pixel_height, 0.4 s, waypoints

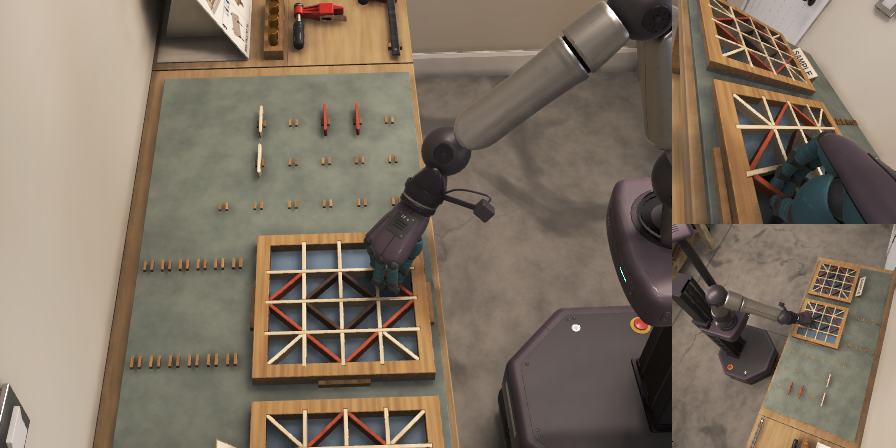R 75 1214 893, -5 100 -4, -67 -6 -74, 1, tips 15 39 124, 23 55 125, 6 55 125, -10 42 56, -22 42 51. Base. Camera 1254, -1 77 64, 100 2 0

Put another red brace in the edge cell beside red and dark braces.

R394282036500500500499t500500499i500499500m500500500r500501500l500500500 B500500500
